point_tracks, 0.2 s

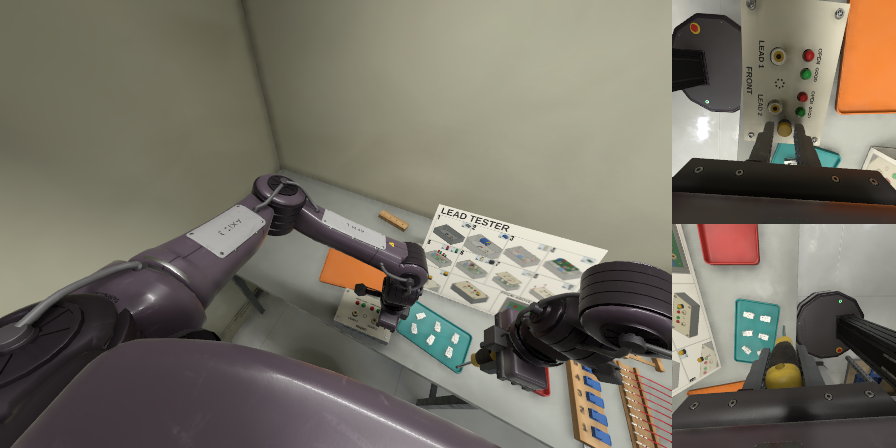R 307 269 453, 0 64 77, -38 71 -59, 33. L 144 276 659, 0 63 77, 38 -72 59, 25. Base. Head 20 50. Camera 755, 0 -64 -77
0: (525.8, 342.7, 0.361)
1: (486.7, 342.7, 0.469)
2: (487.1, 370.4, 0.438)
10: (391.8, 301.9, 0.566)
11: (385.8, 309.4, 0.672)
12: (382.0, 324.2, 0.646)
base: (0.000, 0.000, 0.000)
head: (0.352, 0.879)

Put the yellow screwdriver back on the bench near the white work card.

0: (491.0, 330.0, 0.375)
1: (459.6, 339.9, 0.475)
2: (459.3, 350.2, 0.462)
10: (391.8, 299.7, 0.548)
11: (388.8, 305.6, 0.658)
12: (383.5, 327.3, 0.620)
